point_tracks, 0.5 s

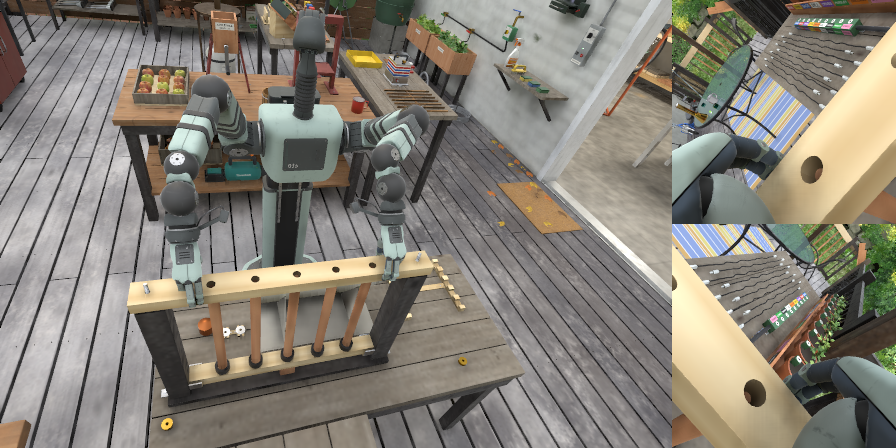R -303 142 784, -16 72 67, 27 69 -67, 52, tips 13 6 105, 20 71 105, 5 71 105, -8 36 47. L 118 108 912, -15 72 68, -26 -69 67, 52, tips 13 -7 105, 20 -71 105, 5 -72 105, -8 -36 47. Base. Camera 1814, 15 -72 -68
0: (188.7, 251.3, 0.703)
1: (195.0, 275.3, 0.808)
2: (195.3, 302.2, 0.760)
3: (0.013, 0.006, 0.105)
4: (0.020, 0.071, 0.105)
5: (0.005, 0.071, 0.105)
6: (-0.008, 0.036, 0.047)
10: (394.1, 232.7, 0.830)
11: (377.1, 255.1, 0.936)
12: (386.8, 277.2, 0.888)
13: (0.013, -0.007, 0.105)
14: (0.020, -0.071, 0.105)
15: (0.005, -0.072, 0.105)
16: (-0.008, -0.036, 0.047)
base: (0.000, 0.000, 0.000)

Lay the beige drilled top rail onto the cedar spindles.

0: (189.1, 253.0, 0.708)
1: (195.3, 279.3, 0.808)
2: (195.6, 300.6, 0.769)
3: (0.015, 0.034, 0.100)
4: (0.019, 0.056, 0.103)
5: (0.004, 0.057, 0.102)
10: (393.3, 234.4, 0.835)
11: (377.4, 258.7, 0.936)
12: (385.0, 276.2, 0.898)
13: (0.014, -0.035, 0.100)
14: (0.019, -0.056, 0.104)
15: (0.005, -0.057, 0.103)
